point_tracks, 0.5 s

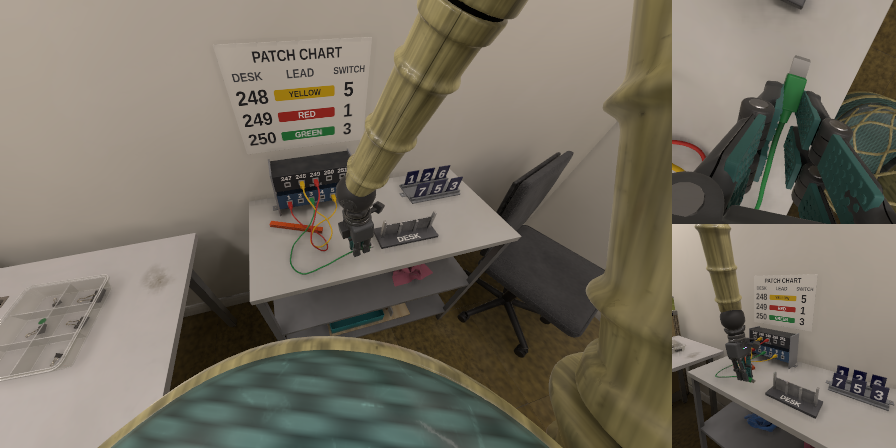R 70 67 674, 12 59 80, 35 73 -59, 13. Camera 611, 0 -68 -73
0: (356.9, 221.7, 0.578)
1: (356.3, 241.3, 0.684)
2: (360.9, 250.2, 0.664)

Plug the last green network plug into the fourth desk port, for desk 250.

0: (363.6, 201.1, 0.524)
1: (352.4, 218.7, 0.637)
2: (358.1, 223.0, 0.633)
